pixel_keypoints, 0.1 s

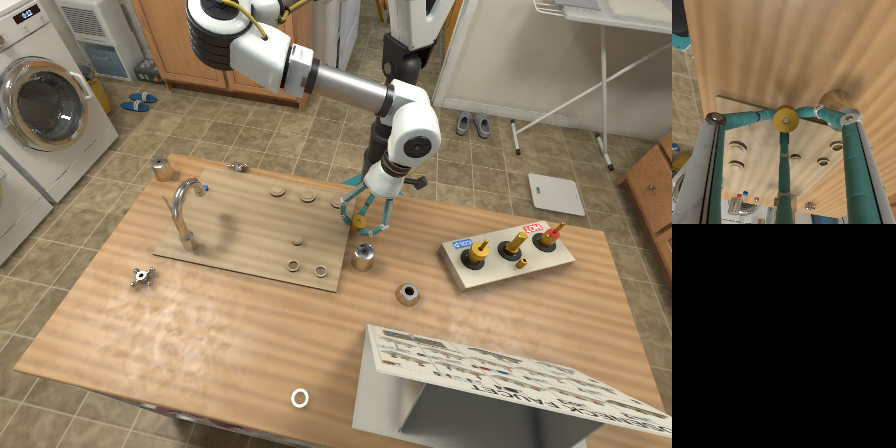R 51 -6 813, -31 53 79, -41 68 -61, 32, tips 0 -21 198, 22 14 199, -16 10 199. Base. Camera 698, 5 -59 -81

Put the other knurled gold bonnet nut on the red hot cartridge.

R540451498523488492518503503t500527491i464476484m531481485 B500500500
